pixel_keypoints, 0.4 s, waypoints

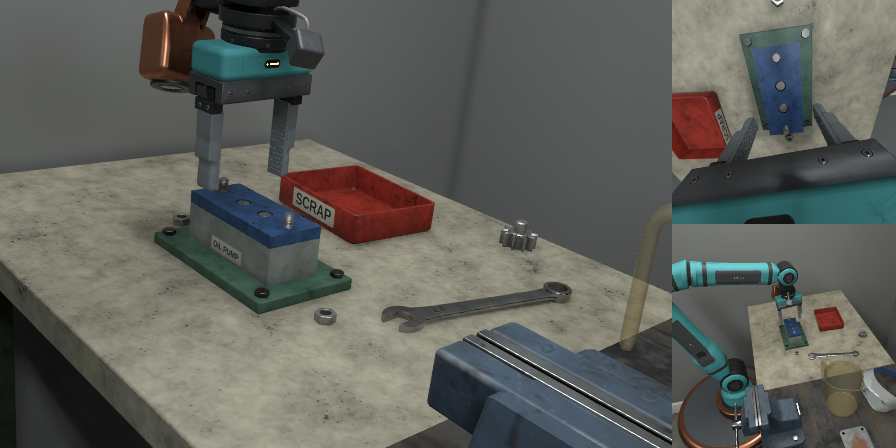R -87 -53 808, -12 92 36, -67 19 -71, 78. Camera 339, 11 -93 -35

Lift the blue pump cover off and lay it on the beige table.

R428286498457461493375482501
